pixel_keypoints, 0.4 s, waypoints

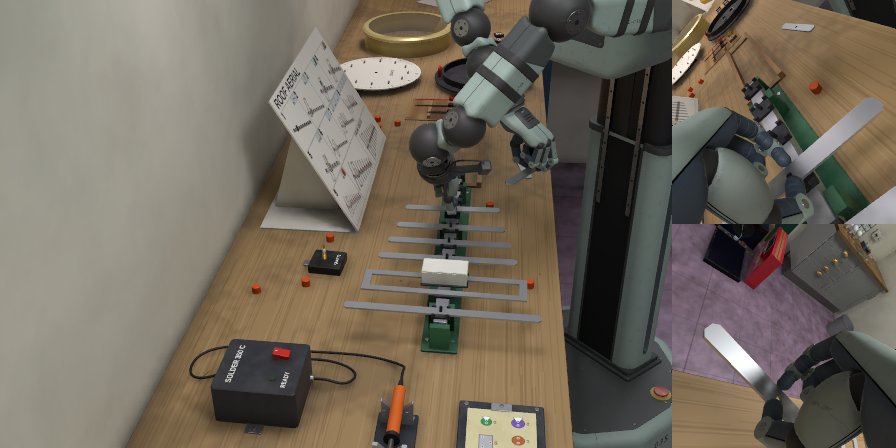R 346 -94 1499, 4 86 51, 74 32 -59, 6, tips 15 26 91, 15 50 92, 6 38 53, -8 36 47. L 215 -26 1552, 19 87 46, -15 49 -86, 6, tips 14 -26 91, 15 -50 92, 5 -38 53, -9 -36 47. Base. Camera 1638, -5 -86 -51

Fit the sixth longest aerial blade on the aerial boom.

R699326500689417499699422501t501506498i501495498m500499501r500500500 L606395502615487504616479501t501494497i500505498m500500500r500501501 B500500500
